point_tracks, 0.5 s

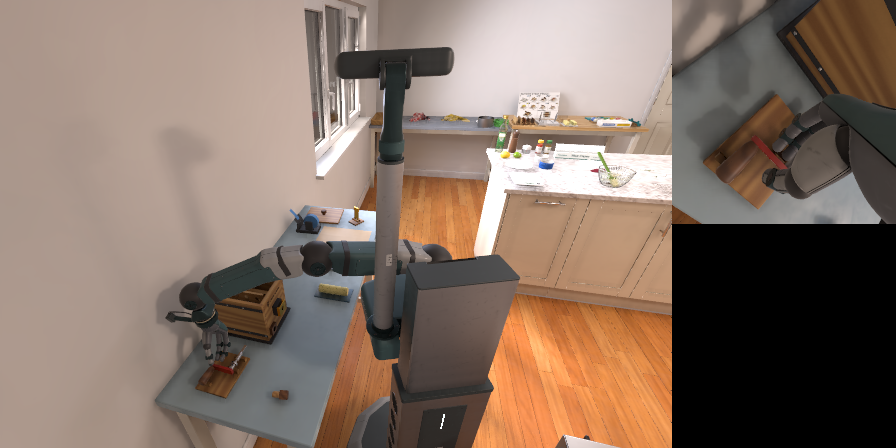R -372 415 969, 3 100 -8, 26 7 96, 22, tips 15 28 124, 21 66 125, 4 65 125. Base. Camera 908, -4 -86 -51
0: (214.4, 317.8, 0.979)
1: (209.8, 359.9, 0.949)
2: (218.5, 355.3, 0.989)
3: (0.015, 0.028, 0.124)
4: (0.021, 0.066, 0.125)
5: (0.004, 0.065, 0.125)
base: (0.000, 0.000, 0.000)

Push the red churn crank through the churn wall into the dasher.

0: (216.2, 324.3, 0.996)
1: (212.3, 365.8, 0.967)
2: (220.7, 361.0, 1.007)
